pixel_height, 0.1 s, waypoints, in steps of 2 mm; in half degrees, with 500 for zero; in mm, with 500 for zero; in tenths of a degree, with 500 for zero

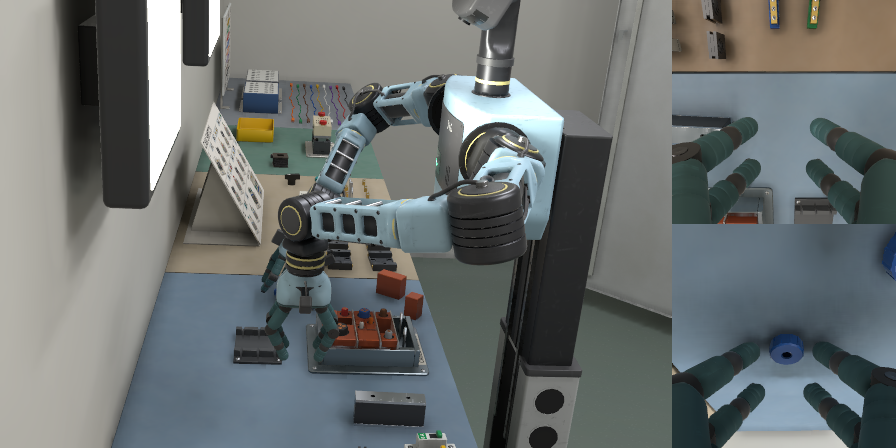R -89 817 1722, -43 90 -2, 5 0 -100, 38, tips 19 -25 131, 19 29 131, -19 24 131, -19 -24 131. L -14 672 1196, 0 100 -1, -100 0 -5, 38, tips 19 27 131, 19 -27 132, -19 -27 131, -19 26 131. Base. Camera 1722, 2 36 93, 100 -6 0

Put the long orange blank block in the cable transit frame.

R272281457501499500496t500500500i500496500m500501500r500498500 L300346525500500500501t500500500i500500500m500500500r500500500 B499500500
